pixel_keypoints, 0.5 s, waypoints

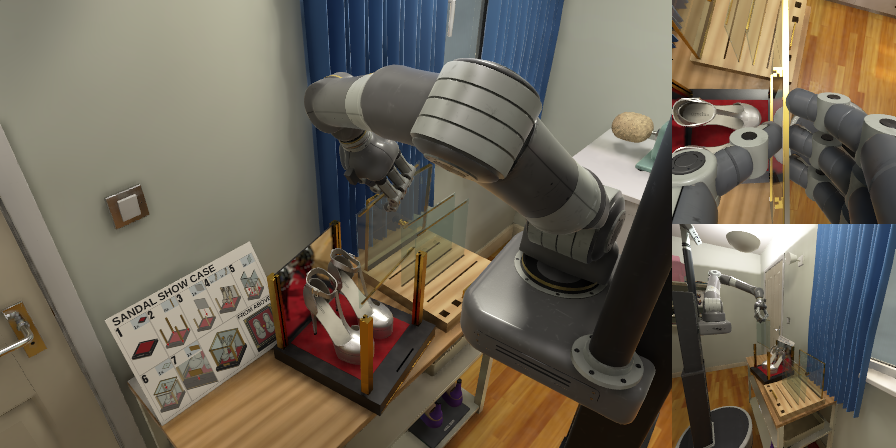R 112 -69 1072, 41 49 77, 78 25 -58, 0, tips 0 -11 175, 30 10 178, 0 10 178, -30 10 178. Base. Camera 1814, -4 -82 -57

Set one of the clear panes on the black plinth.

R531404504548451503556454503t500519491i500490496m500491496r500489496 B500500500
